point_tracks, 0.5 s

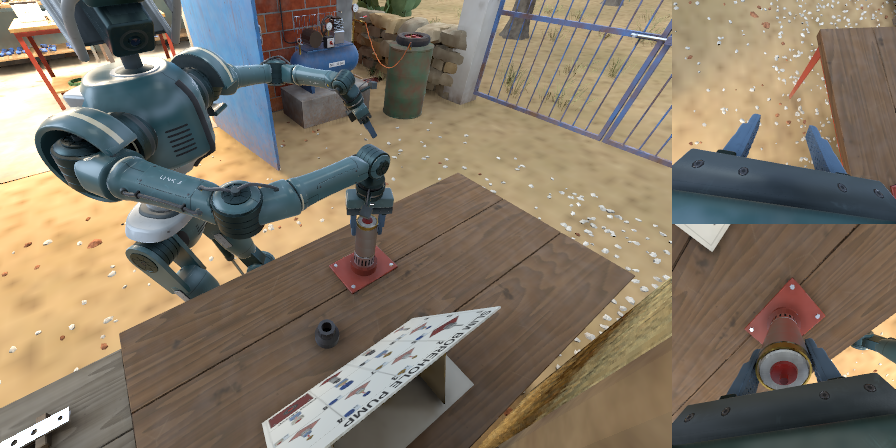R 81 15 810, 1 73 68, -100 3 -3, 58. L 129 -353 1143, 50 55 67, 23 66 -71, 64. Base. Camera 725, -1 -73 -69
0: (368.6, 192.7, 0.727)
1: (380.1, 228.1, 0.811)
2: (350.9, 229.2, 0.809)
10: (354.8, 103.0, 1.063)
11: (373.0, 134.1, 1.114)
12: (366.0, 124.2, 1.173)
base: (0.000, 0.000, 0.000)

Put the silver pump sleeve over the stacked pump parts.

0: (368.3, 193.1, 0.728)
1: (382.0, 233.7, 0.797)
2: (348.7, 224.5, 0.823)
10: (354.7, 103.0, 1.063)
11: (372.9, 134.0, 1.113)
12: (365.9, 124.2, 1.173)
